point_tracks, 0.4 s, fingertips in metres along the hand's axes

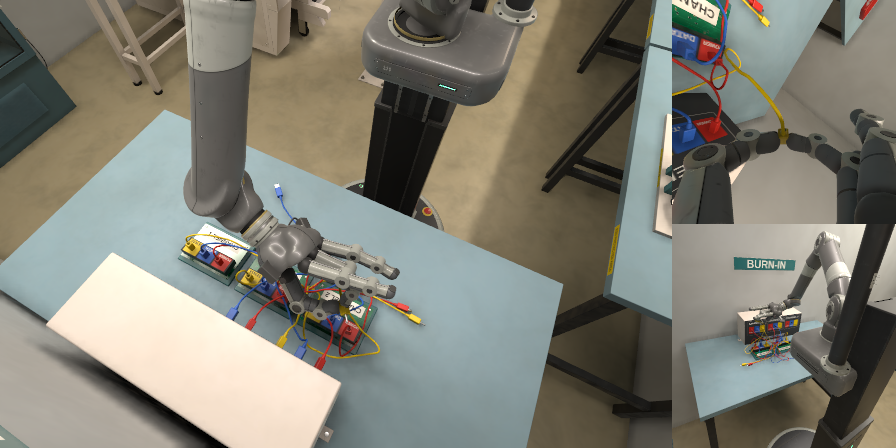R 13 138 608, 71 69 16, 64 -53 -55, 7, tips 0 -17 157, 30 95 176, 0 13 160, -30 108 170. Base. Camera 839, 1 -49 -87
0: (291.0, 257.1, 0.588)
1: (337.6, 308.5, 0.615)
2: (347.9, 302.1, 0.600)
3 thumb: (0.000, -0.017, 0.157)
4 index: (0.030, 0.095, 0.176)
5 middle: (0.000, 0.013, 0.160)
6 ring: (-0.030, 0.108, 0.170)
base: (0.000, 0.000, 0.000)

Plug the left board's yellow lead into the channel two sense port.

0: (255.5, 233.0, 0.617)
1: (295.8, 290.0, 0.627)
2: (301.5, 286.7, 0.613)
3 thumb: (0.000, -0.011, 0.153)
4 index: (0.030, 0.094, 0.177)
5 middle: (0.000, 0.002, 0.154)
6 ring: (-0.030, 0.107, 0.170)
